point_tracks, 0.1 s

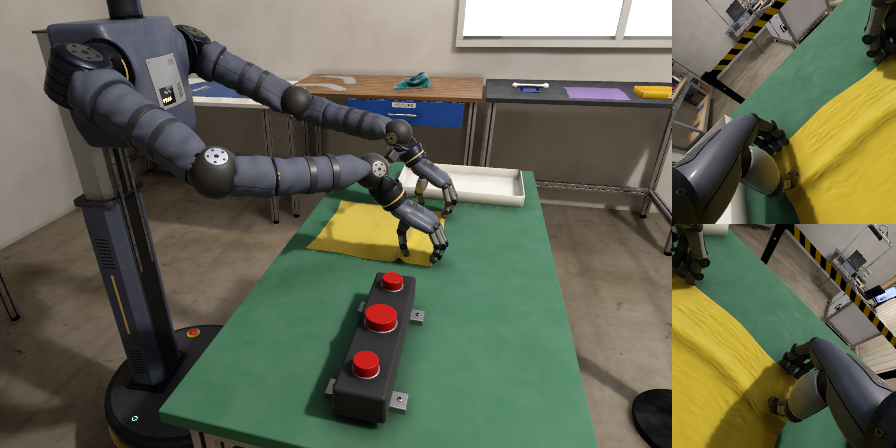R 186 62 1025, 4 89 45, 99 3 -16, 45, tips 15 19 124, 22 81 126, 4 76 126, -12 75 122, -28 77 109. L 255 -34 1209, 5 89 45, -90 -15 41, 38, tips 16 -22 124, 21 -76 126, 4 -74 126, -12 -75 122, -27 -76 109. Base. Camera 542, -3 -89 -46
0: (420.9, 201.7, 0.970)
1: (403.8, 250.3, 1.030)
2: (433.6, 251.5, 1.020)
3: (0.015, 0.019, 0.124)
4: (0.022, 0.081, 0.126)
5: (0.004, 0.076, 0.126)
6: (-0.012, 0.075, 0.122)
7: (-0.028, 0.077, 0.109)
10: (434.4, 166.6, 1.155)
11: (421.4, 208.4, 1.221)
12: (443.3, 211.6, 1.197)
13: (0.016, -0.022, 0.124)
14: (0.021, -0.076, 0.126)
15: (0.004, -0.074, 0.126)
16: (-0.012, -0.075, 0.122)
17: (-0.027, -0.076, 0.109)
base: (0.000, 0.000, 0.000)

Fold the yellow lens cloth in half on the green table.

0: (421.1, 204.3, 0.972)
1: (403.7, 252.6, 1.032)
2: (433.8, 254.0, 1.021)
3: (0.015, 0.016, 0.124)
4: (0.021, 0.076, 0.125)
5: (0.004, 0.077, 0.126)
6: (-0.012, 0.074, 0.122)
7: (-0.027, 0.077, 0.109)
10: (433.9, 168.4, 1.159)
11: (419.0, 209.6, 1.226)
12: (443.7, 213.5, 1.200)
13: (0.015, -0.015, 0.125)
14: (0.021, -0.075, 0.125)
15: (0.004, -0.076, 0.126)
17: (-0.027, -0.077, 0.109)
